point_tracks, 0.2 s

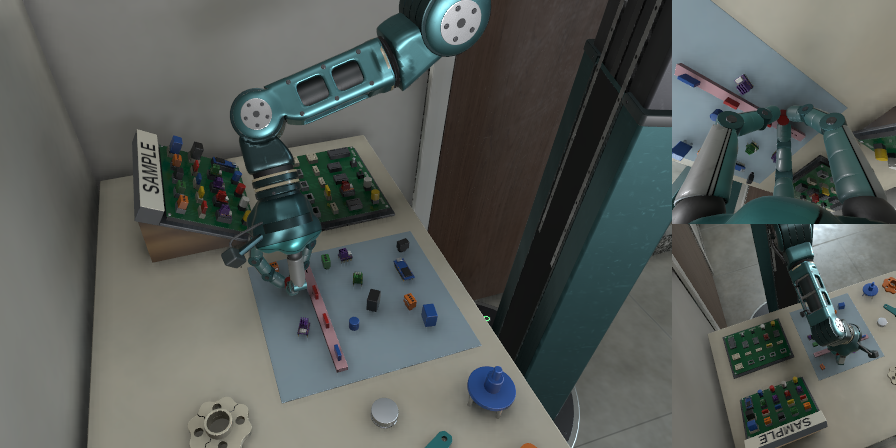R -69 82 746, 0 74 67, -39 -62 68, 10, tips 0 -14 152, 11 6 152, -11 7 152. Base. Camera 1370, 0 -74 -67
0: (282.0, 217.5, 0.665)
1: (291.2, 285.7, 0.735)
2: (284.5, 271.7, 0.756)
3: (0.000, -0.014, 0.152)
4: (0.011, 0.006, 0.152)
5: (-0.011, 0.007, 0.152)
base: (0.000, 0.000, 0.000)

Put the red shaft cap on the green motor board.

0: (293.1, 184.0, 0.682)
1: (299.8, 251.7, 0.755)
2: (295.4, 243.0, 0.769)
3: (0.000, -0.007, 0.148)
4: (0.000, 0.000, 0.146)
5: (-0.002, 0.000, 0.146)
